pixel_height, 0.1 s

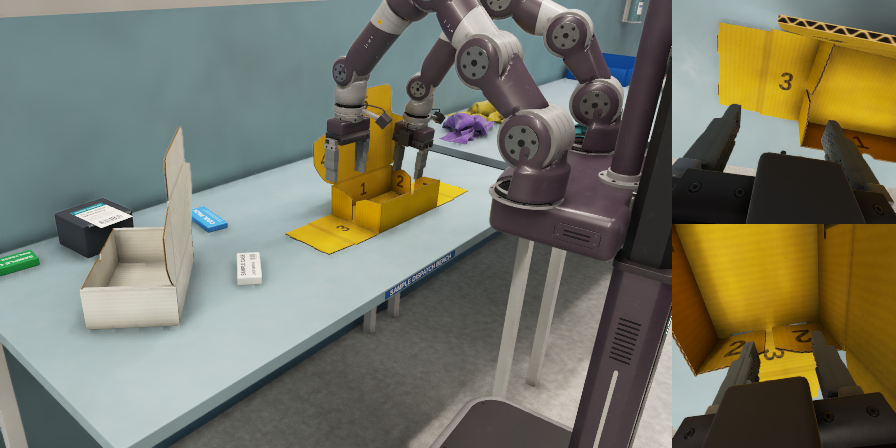R 203 517 1482, -7 100 7, -76 -9 64, 56. L 35 452 1276, -1 100 -1, 68 2 73, 88. Base. Camera 601, 1 42 91, 100 -3 0

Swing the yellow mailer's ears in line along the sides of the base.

R408173072498500499502 L348173137503500497500 B500500500
